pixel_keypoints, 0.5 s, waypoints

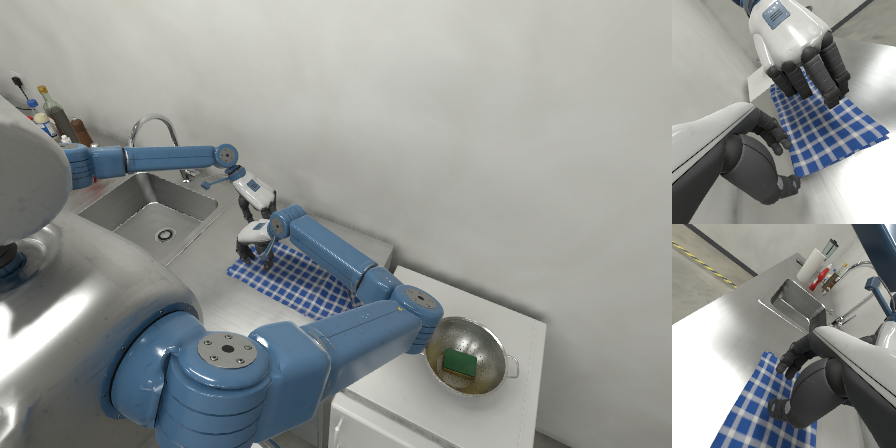R -260 126 1252, -4 69 72, -86 -39 32, 47, tips 21 32 177, 34 101 178, 9 101 178, -14 57 94, -31 55 85. L -281 1 1379, -3 70 71, -89 -34 30, 48, tips 21 -32 177, 34 -101 178, 9 -101 178, -14 -57 94, -30 -55 85. Camera 1149, 3 -69 -72

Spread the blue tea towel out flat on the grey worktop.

R402515527416556526398544525t500500500i500500500m500500500r500500499l500500500 L428473501424504501439513501t500500500i500499500m500499500r500500500l500500500
